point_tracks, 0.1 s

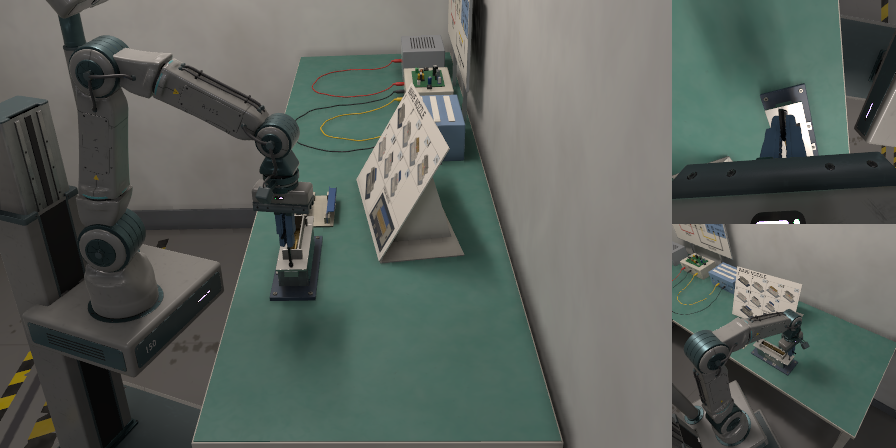R -98 31 1517, 5 87 49, -98 -6 20, 5. Base. Camera 909, -5 -87 -49
0: (281.0, 184.9, 1.457)
1: (291.9, 239.0, 1.514)
2: (280.1, 238.2, 1.519)
base: (0.000, 0.000, 0.000)

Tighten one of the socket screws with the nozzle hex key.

0: (278.0, 184.5, 1.462)
1: (286.6, 239.7, 1.515)
2: (279.5, 236.7, 1.526)
